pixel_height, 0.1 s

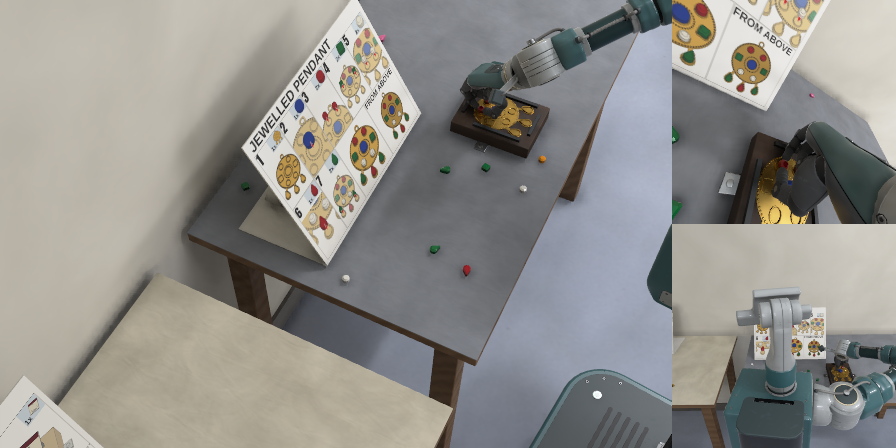R 251 1436 1298, 0 100 0, -72 0 70, 4, tips 17 33 107, 18 59 108, 7 45 62, -10 43 56, -22 42 51. Base. Camera 1471, -3 81 58, 100 3 0

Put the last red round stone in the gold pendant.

R480108040500500500503t500497501i500502500m500500500r500500500l500500500 B500500500
